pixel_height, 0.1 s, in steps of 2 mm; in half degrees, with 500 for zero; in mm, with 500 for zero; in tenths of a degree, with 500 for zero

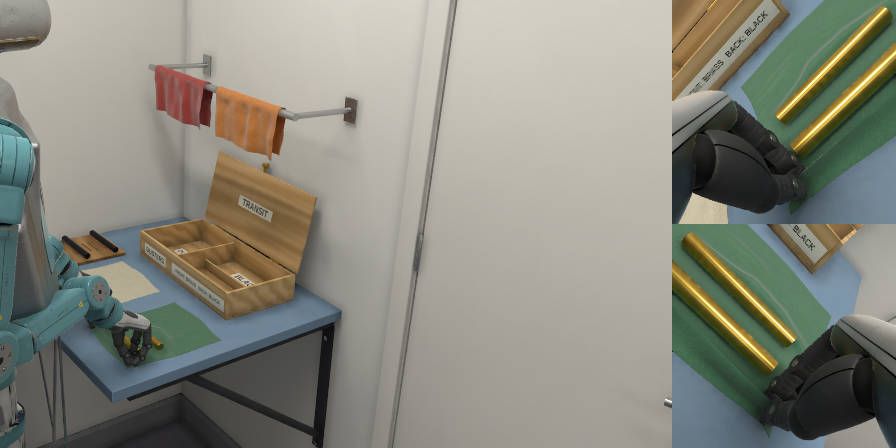R -365 860 1333, 0 100 0, 70 -1 71, 0, tips 15 39 125, 22 49 125, 4 49 126. L -485 861 1472, 0 100 0, -77 0 -63, 0, tips 15 -40 125, 22 -51 126, 6 -50 125. Base. Camera 1675, 3 36 93, 100 -9 0

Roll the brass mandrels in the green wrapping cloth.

R130359406499500500500t506540478i495474486m501485491 L094322406500500500501t505461478i496527484m499513492 B500500500
